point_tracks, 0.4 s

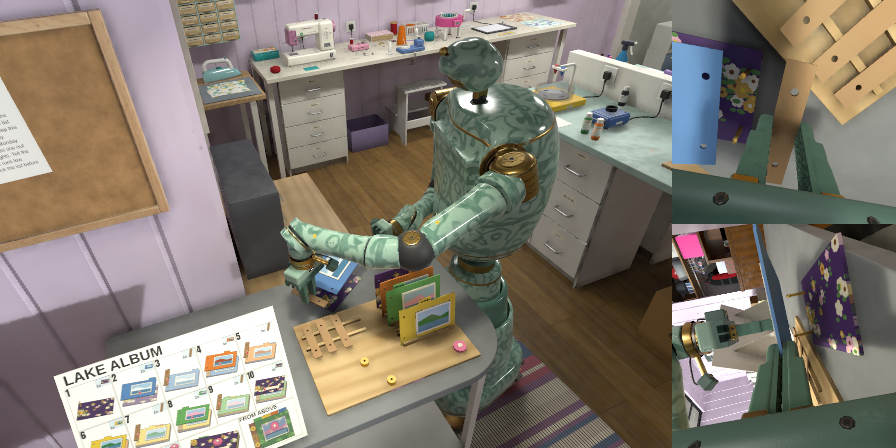R 70 93 1327, -78 53 -33, 17 69 71, 1. L -75 196 1208, 8 80 59, -56 53 -64, 21. Base. Camera 936, -7 -81 -59
0: (387.7, 232.7, 1.367)
1: (357.8, 251.6, 1.320)
2: (358.7, 256.1, 1.335)
10: (302.3, 261.5, 1.137)
11: (303.2, 298.8, 1.195)
12: (312.1, 289.5, 1.221)
base: (0.000, 0.000, 0.000)

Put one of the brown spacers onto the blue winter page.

0: (387.5, 233.2, 1.366)
1: (357.6, 252.2, 1.319)
2: (358.4, 256.4, 1.333)
10: (301.8, 261.5, 1.139)
11: (304.7, 296.4, 1.203)
12: (309.1, 291.8, 1.216)
